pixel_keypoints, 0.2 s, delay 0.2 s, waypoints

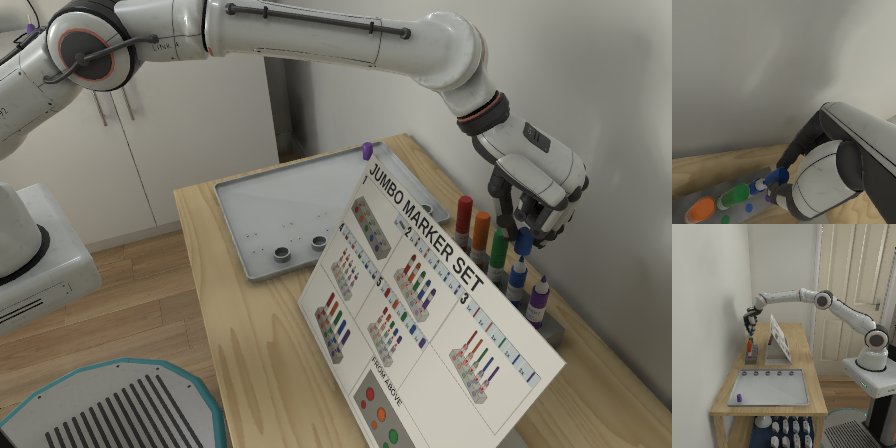R 272 13 782, 4 77 63, 92 21 -32, 7, tips 22 46 176, 22 85 178, 9 63 89, -15 60 80, -31 59 73. Base. Camera 715, -6 -77 -64

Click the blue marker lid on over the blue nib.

R705411504682514501696518504t502523493i504478492m500500500r500500500l501499500 B500500500
